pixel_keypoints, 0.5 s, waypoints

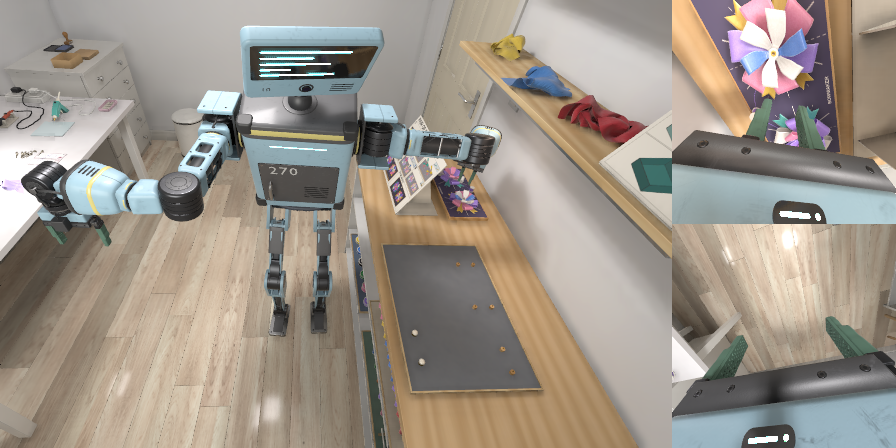R -705 45 947, -8 72 69, 100 5 6, 110. L 584 -199 1530, -8 72 69, -88 -38 29, 34. Base. Camera 969, 8 -72 -69

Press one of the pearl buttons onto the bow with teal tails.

R230475500 L648439400631470406644478405
